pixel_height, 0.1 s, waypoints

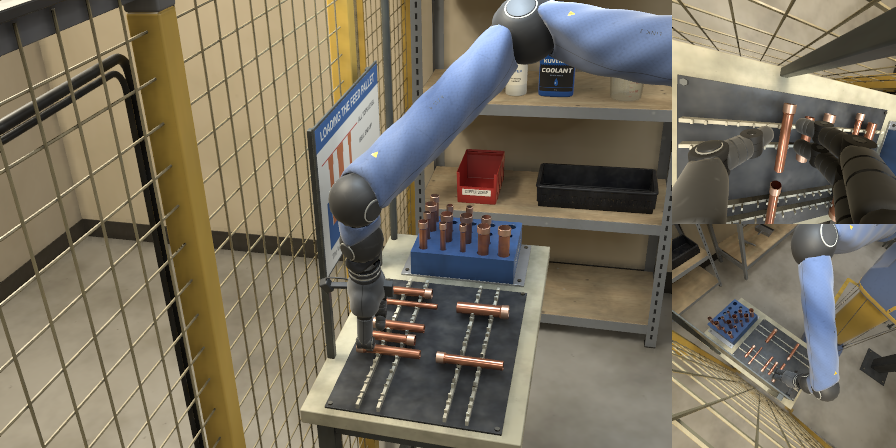R 7 895 1267, 3 95 31, 19 -31 93, 27, tips 0 -25 177, 15 24 178, -15 24 178. Base. Camera 976, -3 46 89, 100 7 0

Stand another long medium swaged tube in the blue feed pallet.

R370333072500501501500t500499499 B500500500
